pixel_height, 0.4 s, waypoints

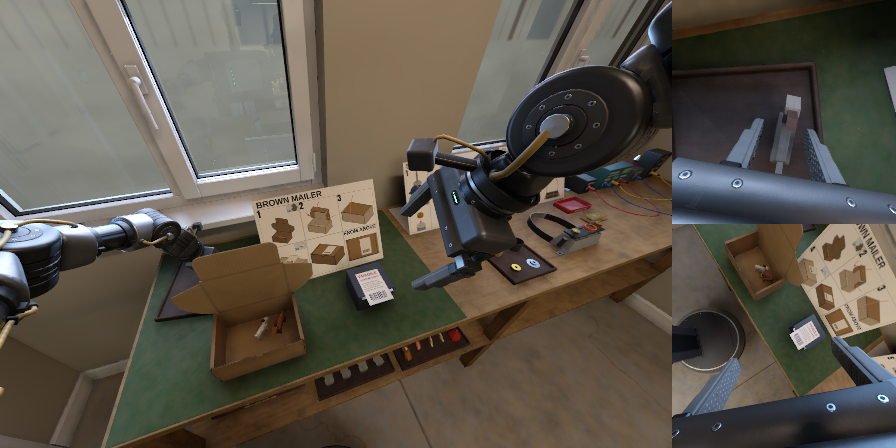R 117 246 245, -32 90 29, 1 -30 95, 110. L -427 644 538, 5 93 37, 99 0 -14, 49. Base. Camera 686, 0 65 76, 100 0 0

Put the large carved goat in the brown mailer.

L213264041500500500460 B500500500
